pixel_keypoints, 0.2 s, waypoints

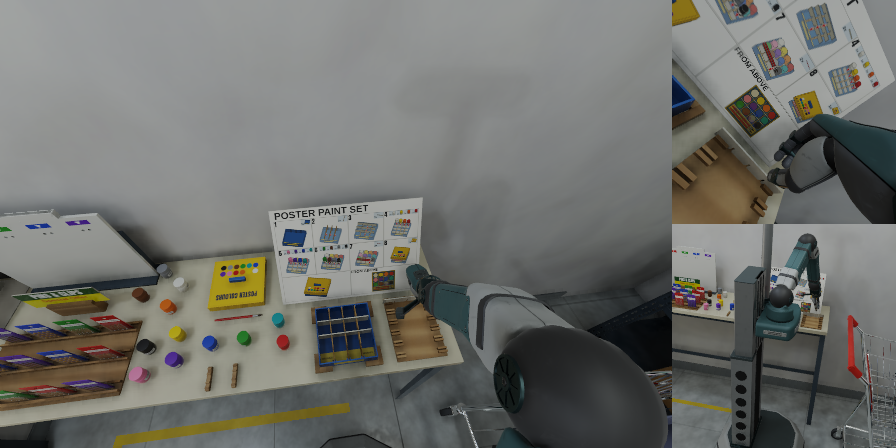R 230 190 806, 21 59 78, -12 -78 62, 13, tips 16 33 125, 21 60 125, 4 61 125. Base. Head 83 52. Camera 825, 0 -62 -78

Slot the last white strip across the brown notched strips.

R578573517578607518576595512t500500500i500500500m500500500
